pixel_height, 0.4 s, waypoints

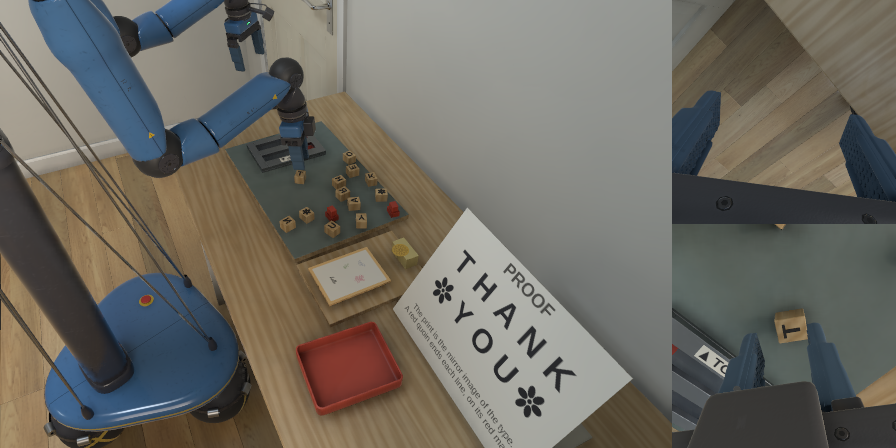R -88 738 985, 9 100 -1, -16 0 -99, 36. L -252 657 1365, 9 100 3, -44 7 -89, 94. Camera 817, 0 70 72, 100 0 0

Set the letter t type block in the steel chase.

R297170045500501500500 L249057160
